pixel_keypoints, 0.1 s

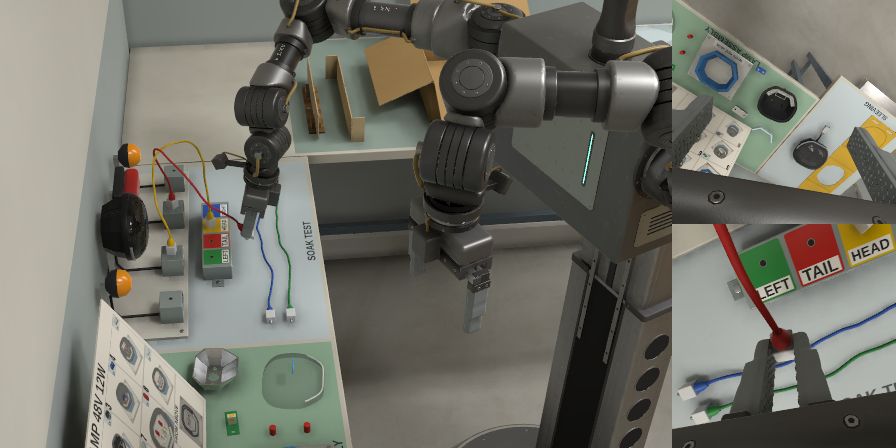R -177 7 2066, -23 76 61, 4 -62 78, 17. L 135 87 1279, -1 78 62, 48 55 -68, 110. Base. Camera 1397, 1 -79 -62

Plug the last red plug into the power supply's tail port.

R439435514409499513410490506 L614488500636648500579557500 B500500500
